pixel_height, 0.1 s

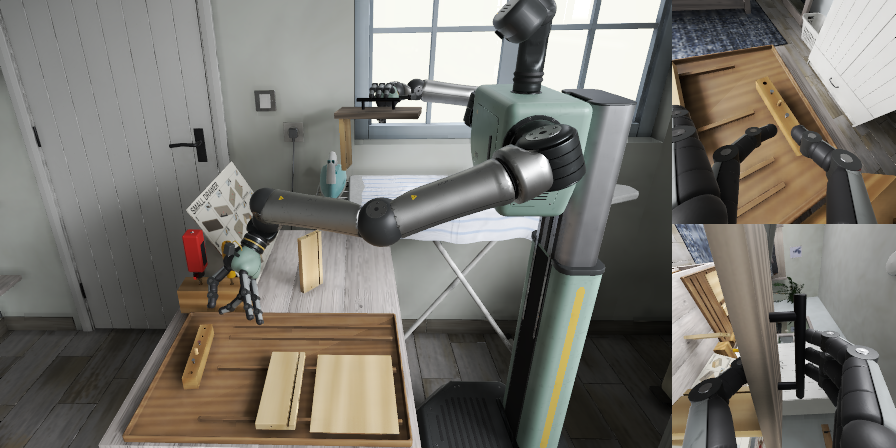R 130 267 1445, -31 1 -95, -2 -100 -1, 47, tips 0 -35 145, 23 30 146, 0 30 146, -23 30 146. L -281 607 873, -46 65 -60, -84 -12 52, 15, tips 0 17 145, 23 -102 130, 0 -16 146, -23 -103 129. Base. Camera 725, -1 42 91, 100 2 0

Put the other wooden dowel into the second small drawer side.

R378104458500500501485t500538485i500481495m500481494r500482495 L211309112492501492501t500500500i500498499m500500500r500500500 B500500500
